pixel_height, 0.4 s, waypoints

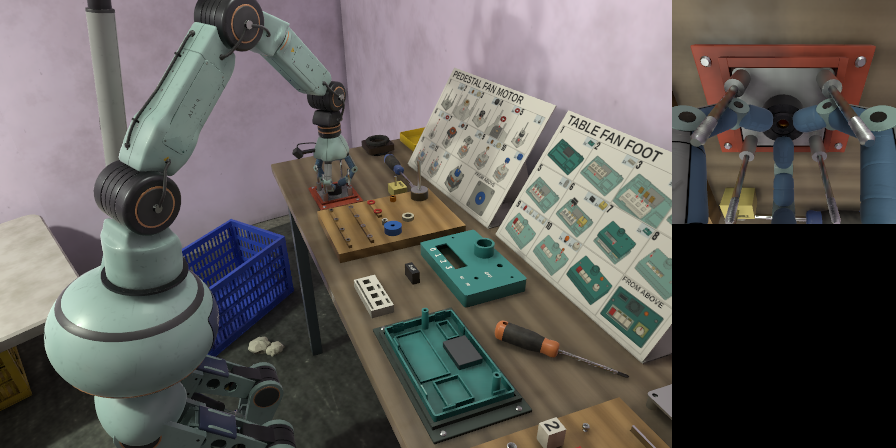R -62 604 1248, -2 100 0, 23 1 97, 20, tips 0 -19 132, 15 8 132, -16 9 132. Base. Camera 633, -5 50 87, 100 9 0

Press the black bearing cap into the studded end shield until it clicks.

R333188022500500500499t500499500i501500500m500500499
